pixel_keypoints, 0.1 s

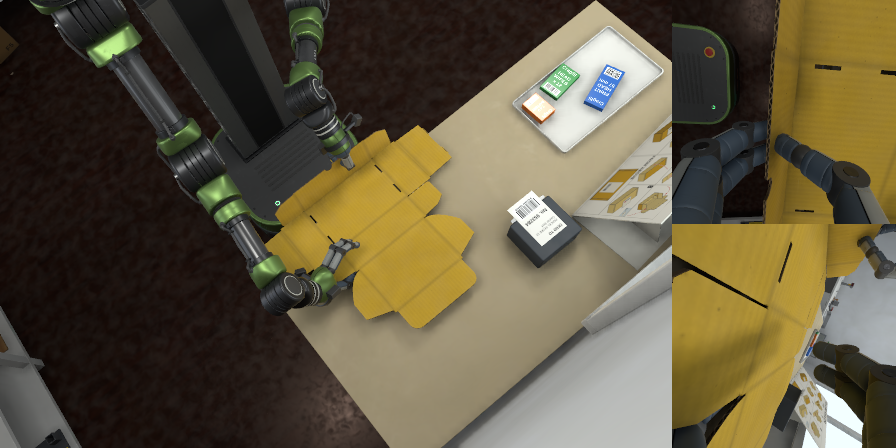R 43 77 1525, 64 -58 51, -21 -77 -61, 53, tips 0 -36 145, 12 34 146, -12 34 147. L 19 -154 1591, 20 37 91, 59 69 -42, 0, tips 0 -1 141, 12 -15 145, -12 -14 145. Base. Camera 2334, -14 -31 -94

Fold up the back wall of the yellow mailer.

R484593500519561499514532501t500500500i500500500m500500500 L497372504509411504504403504t500489494i500515494m500514494 B500500500
